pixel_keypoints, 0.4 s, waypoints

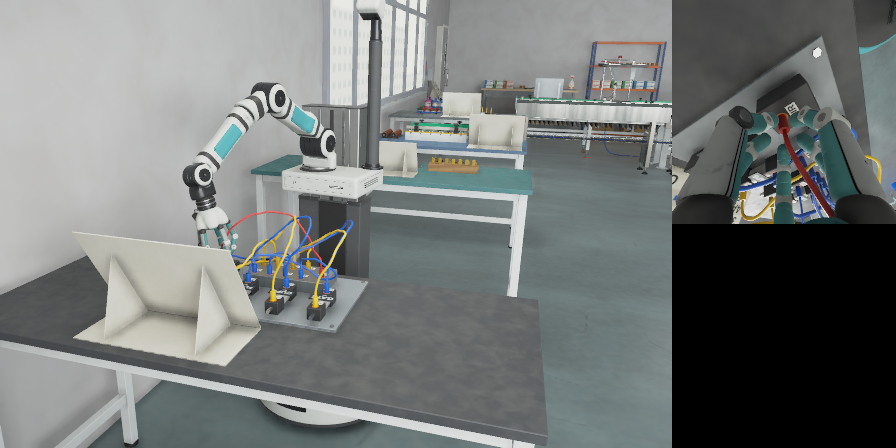R -356 92 1757, 24 94 25, 95 -16 -28, 33, tips 0 -24 147, 24 -8 147, 15 20 147, -15 20 147, -24 -8 147. Base. Camera 1499, 1 -96 -29

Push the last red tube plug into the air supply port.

R382479494379534496392535499t500500500i500500500m500500500r500501500l500500500 B499501500
